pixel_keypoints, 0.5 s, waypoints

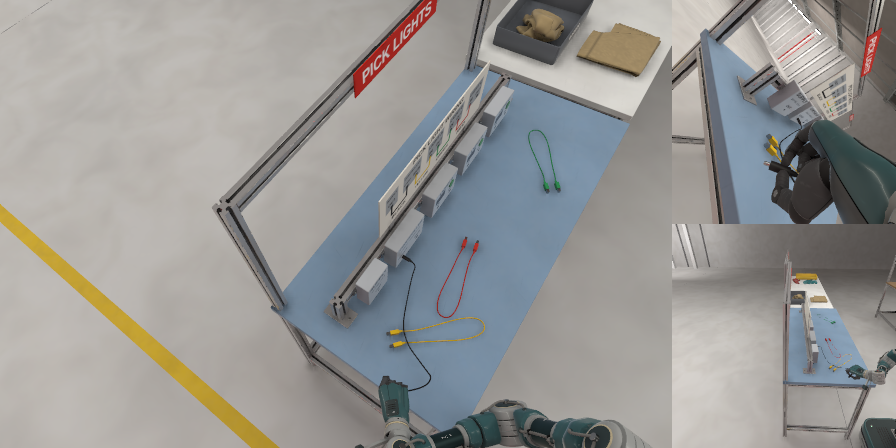R 161 467 1238, 28 7 96, -27 -95 15, 1, tips 17 34 107, 18 56 108, 7 45 63, -10 43 56, -22 42 51. Base. Camera 2252, -9 -50 -86

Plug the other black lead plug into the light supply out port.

R569714528567708529567701528t501505498i501494497m500500500r500501499l500500500 B500500500
